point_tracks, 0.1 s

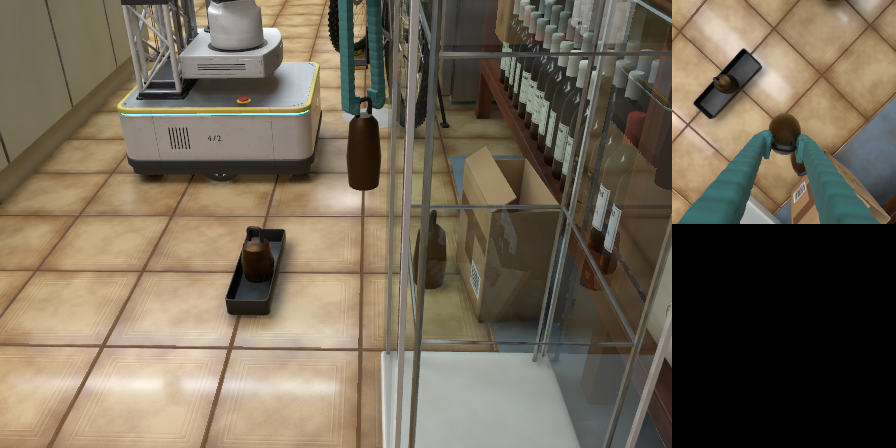R 68 -298 1524, 6 89 46, 83 -30 47, 45. Camera 1009, -2 -85 -52
0: (360.8, 50.5, 1.469)
1: (351.9, 103.2, 1.509)
2: (373.5, 97.7, 1.540)

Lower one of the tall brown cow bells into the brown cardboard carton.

0: (377.2, 37.9, 1.439)
1: (371.7, 92.0, 1.479)
2: (388.1, 86.3, 1.510)
